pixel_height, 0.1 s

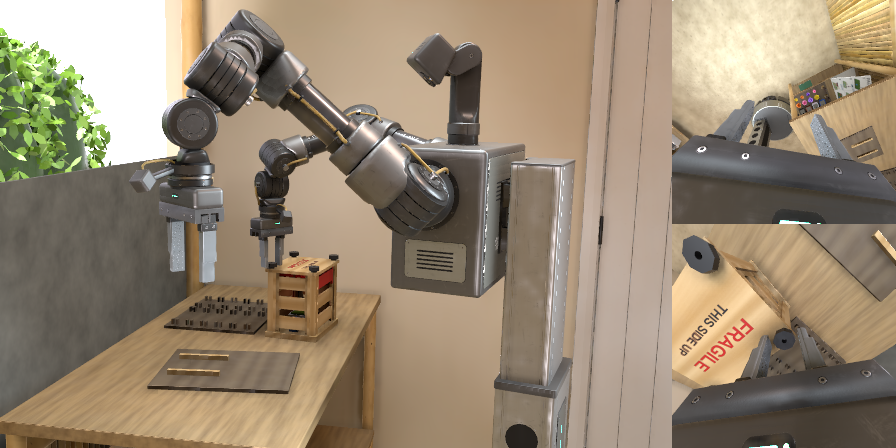R -164 413 2020, 1 100 0, -71 0 -70, 38. L -205 236 1097, 1 100 0, -62 1 78, 80. Base. Camera 618, 0 15 99, 100 -2 0

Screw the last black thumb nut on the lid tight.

R271261206500441501500 L191267383 B500500500
